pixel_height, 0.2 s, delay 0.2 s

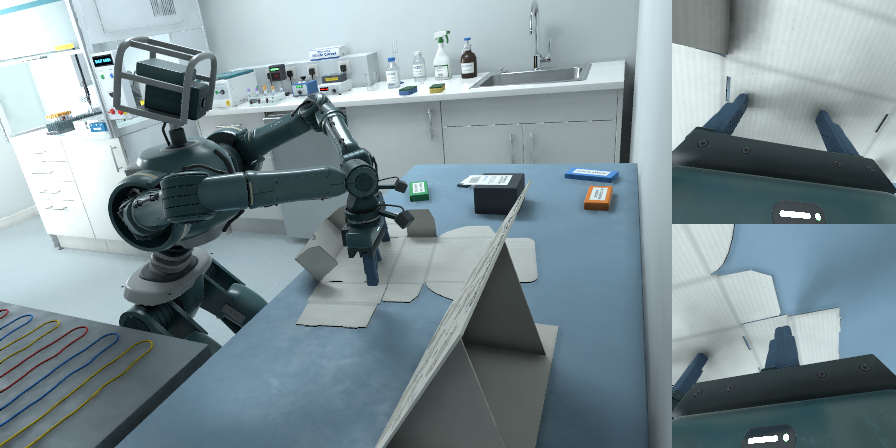R -2 491 906, 0 100 -1, -29 -1 -96, 0. L 28 530 1133, 15 99 -4, -29 0 -96, 96. Base. Camera 546, -6 37 93, 99 15 0

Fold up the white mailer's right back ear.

R393298018500500500500 L381251000500500501501
